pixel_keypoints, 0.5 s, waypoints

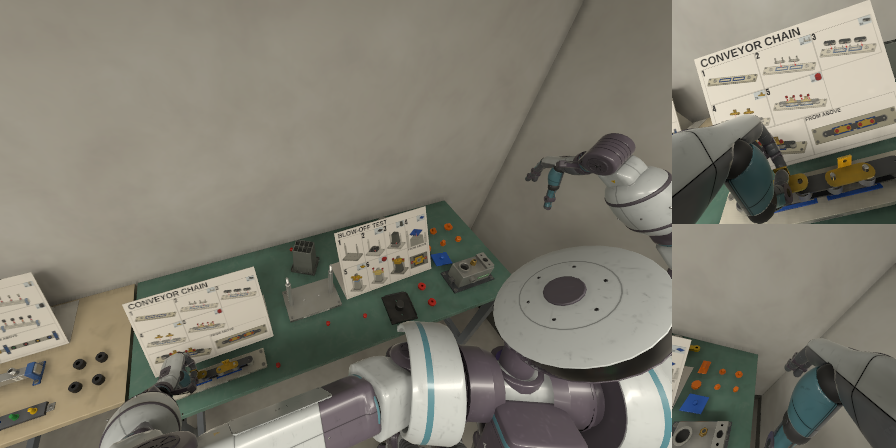R 689 -114 1038, -1 68 73, 6 -73 68, 119, tips 21 -14 152, 30 130 154, 6 130 155. L -480 501 1038, 18 52 84, 50 69 -53, 0, tips 24 -48 133, 28 -66 135, 9 -56 79. Base. Camera 2012, 1 -68 -73

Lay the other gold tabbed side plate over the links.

R720404500 L338714509360725508359716508t501493496i501506496m500500500 B500500500
